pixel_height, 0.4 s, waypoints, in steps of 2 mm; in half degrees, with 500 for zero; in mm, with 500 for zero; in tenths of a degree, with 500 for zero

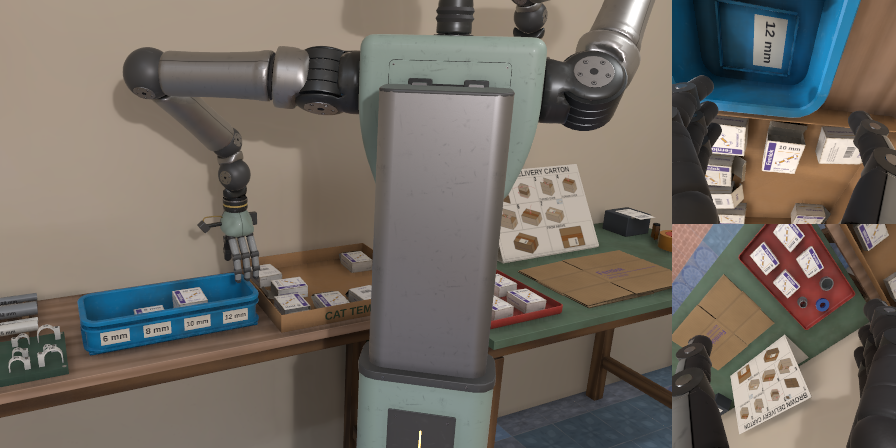R 466 195 1570, 0 100 0, -98 0 21, 126, tips 0 -75 145, 23 74 147, 0 74 147, -23 74 147. L -236 569 1453, 0 100 4, -49 -4 87, 117, tips 0 68 145, 23 -66 147, 0 -66 147, -23 -66 147. Base. Camera 1488, 1 30 95, 100 -2 0

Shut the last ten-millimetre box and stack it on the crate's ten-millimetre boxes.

R519113646m500500500r500500500 L255260459503594500499t500499500i500500500m500500500r500500500 B500500500
